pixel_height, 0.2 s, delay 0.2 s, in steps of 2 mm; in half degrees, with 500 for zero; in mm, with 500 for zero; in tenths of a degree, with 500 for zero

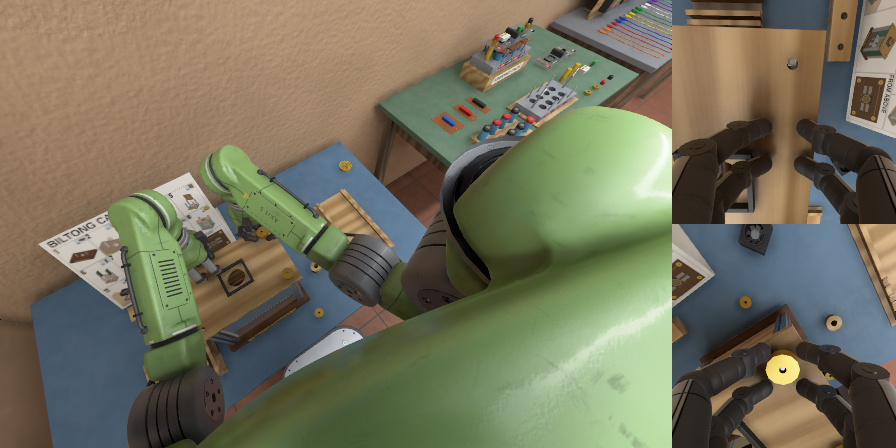R -200 633 319, 0 100 0, 100 0 8, 20, tips 19 -18 146, 18 18 147, -18 18 147, -18 -18 147. L -330 639 227, -1 100 1, -57 -2 82, 20, tips 18 18 146, 18 -18 146, -18 -18 146, -18 17 146. Base. Camera 1652, 0 88 48, 100 0 0

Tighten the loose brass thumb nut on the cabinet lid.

R261231509500402500501t500500500i500500500m500500500r500500500 L208267499500500500515t500500500i500485505m500501501r500500500 B500500500
